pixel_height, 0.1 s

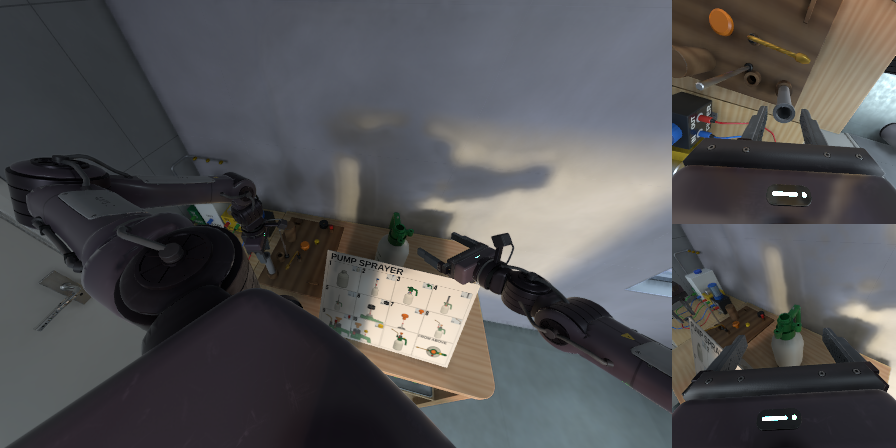R 278 488 359, -41 38 83, 90 0 44, 110. L -248 650 442, 0 100 0, 0 0 -100, 47. Base. Head 48 48. Camera 808, 0 75 67, 100 0 0

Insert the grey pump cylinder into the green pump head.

R438244320500500500500 L264253154500500500500 E499500
